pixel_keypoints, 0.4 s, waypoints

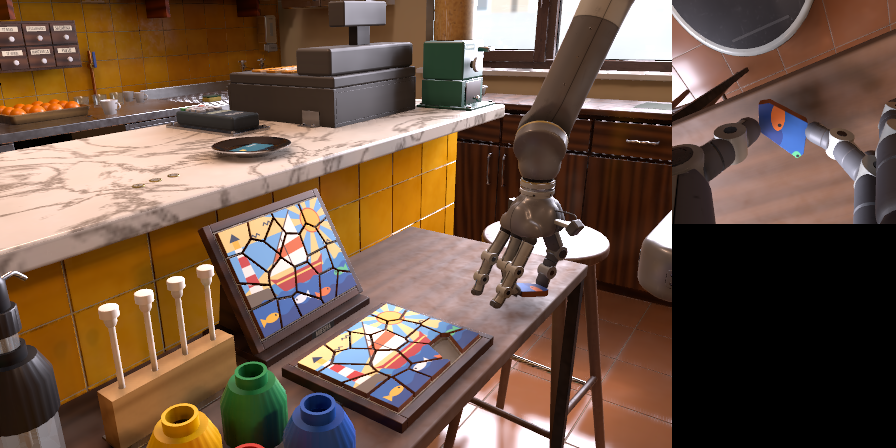R 370 111 1107, 3 94 33, -90 16 -40, 44, tips 0 -36 175, 30 103 173, 0 32 177, -30 97 175. Base. Camera 517, -3 -94 -33

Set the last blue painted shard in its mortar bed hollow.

R684480473691568469667573479t500505499i500505497m500493498r500497502 B500500500
